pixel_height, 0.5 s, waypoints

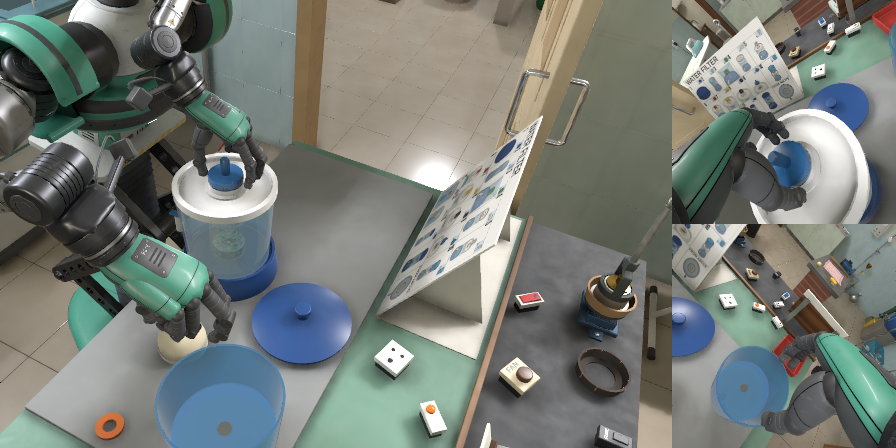R -134 534 401, -1 100 0, 99 1 -17, 66, tips 15 6 124, 24 87 125, 7 87 125, -10 40 66, -22 39 59. L -134 567 731, 0 100 -1, -98 0 20, 66, tips 15 -6 124, 24 -87 125, 6 -87 125, -10 -40 66, -22 -39 59. Base. Camera 800, 6 67 74, 100 -9 0

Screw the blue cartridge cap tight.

R182320267500500500501t500500500i500500500m500500500r500500500l500500500 L224173233500492500501t500500500i500499500m500500500r500500500l500500500 B500500500
